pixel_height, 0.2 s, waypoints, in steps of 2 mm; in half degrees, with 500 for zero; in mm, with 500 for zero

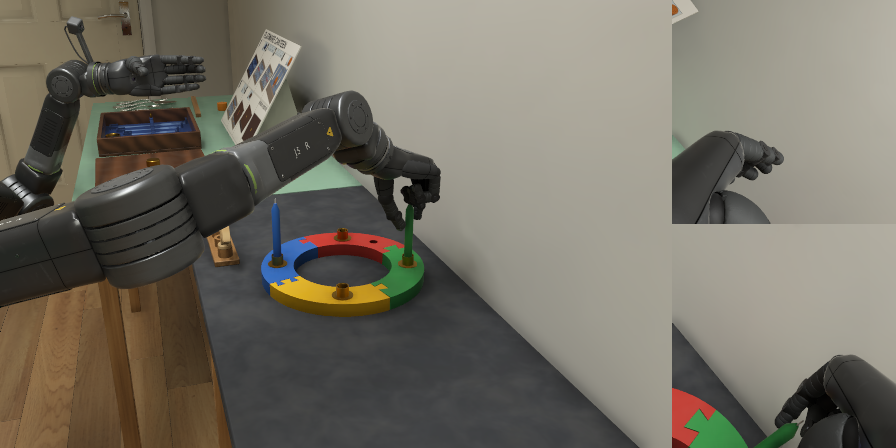R 106 356 901, 18 97 14, 78 -23 59, 8, tips 15 30 124, 15 63 125, 7 43 70, -10 41 63, -22 40 56. L -300 183 1205, 72 -9 -69, -69 1 -72, 96, tips 15 12 123, 21 -106 124, 4 -106 125, -13 -107 122, -28 -104 102. Camera 1255, 0 38 93, 100 0 0

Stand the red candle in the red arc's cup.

R408215449500500500499t500500500i500499500m499500502r500499502l501500502 L171067536500500500500
